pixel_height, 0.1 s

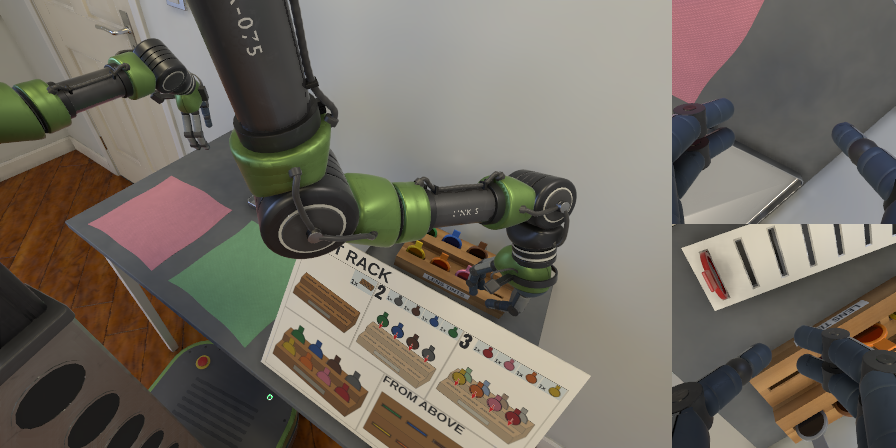R 322 537 346, -11 98 19, -55 -22 81, 17, tips 0 -18 146, 12 16 147, -12 16 147. L -312 492 779, 7 99 16, -3 -16 99, 69, tips 0 44 146, 12 -43 147, -12 -43 147. Base. Camera 661, 5 72 69, 100 -7 0

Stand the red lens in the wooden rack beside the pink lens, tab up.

R487310121499537501500t500500500i500501500m500500500 L204132168500500500501t500500500i500500500m500500500 B500500500
